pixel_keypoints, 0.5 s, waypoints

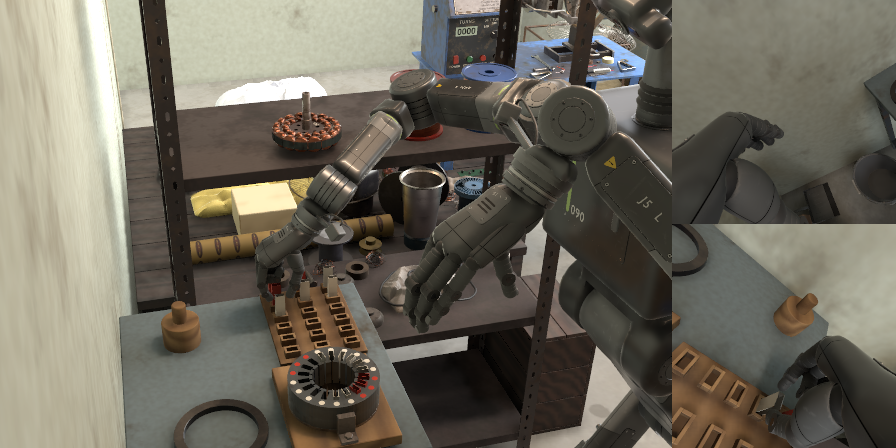R -105 129 1574, 0 87 50, -97 13 -21, 11, tips 15 28 124, 16 66 125, 6 43 74, -10 40 66, -21 39 60. L 137 81 918, 0 87 50, 94 -17 29, 96, tips 15 12 123, 21 -106 124, 4 -106 125, -13 -107 122, -28 -104 102. Camera 964, 0 -86 -50

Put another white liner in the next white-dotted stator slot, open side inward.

R441523502450604502437608502t500504500i500495500m500500499r500500499l500500499 L633466500671595500576627500
